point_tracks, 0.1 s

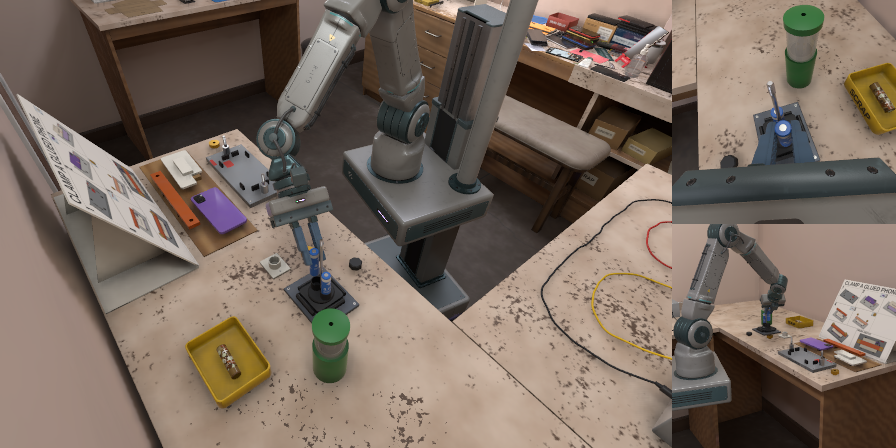R -41 61 752, 28 96 5, -90 28 -32, 16. Camera 1532, 3 -71 -70
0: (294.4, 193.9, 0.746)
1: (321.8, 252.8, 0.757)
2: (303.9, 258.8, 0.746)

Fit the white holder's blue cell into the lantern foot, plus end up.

0: (295.0, 196.7, 0.749)
1: (318.3, 256.7, 0.758)
2: (308.2, 260.0, 0.752)
